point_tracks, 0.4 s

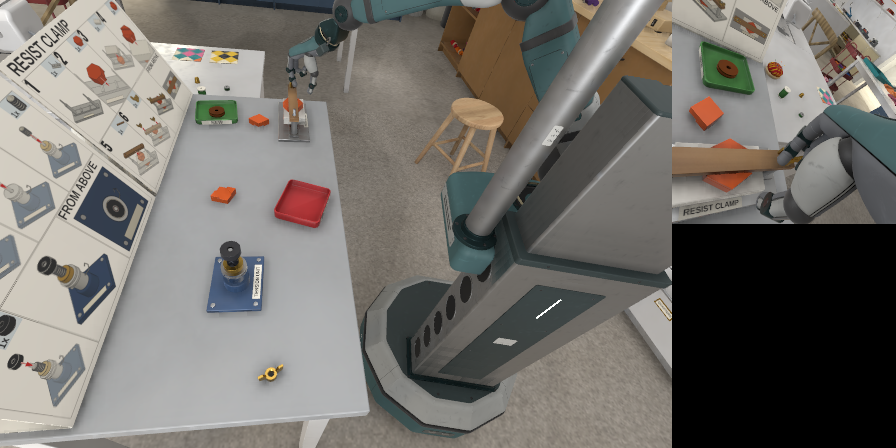R -95 -380 905, -11 65 75, -83 -48 29, 23, tips 15 19 124, 15 69 124, 7 44 74. Base. Camera 539, 11 -65 -75
0: (302.1, 37.5, 0.815)
1: (306.7, 87.3, 0.899)
2: (294.4, 81.7, 0.911)
3: (0.015, 0.019, 0.124)
4: (0.015, 0.069, 0.124)
5: (0.007, 0.044, 0.074)
base: (0.000, 0.000, 0.000)

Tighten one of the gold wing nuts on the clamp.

0: (294.1, 35.1, 0.821)
1: (299.8, 84.7, 0.905)
2: (287.0, 79.1, 0.917)
4: (0.016, 0.074, 0.125)
5: (0.007, 0.043, 0.074)
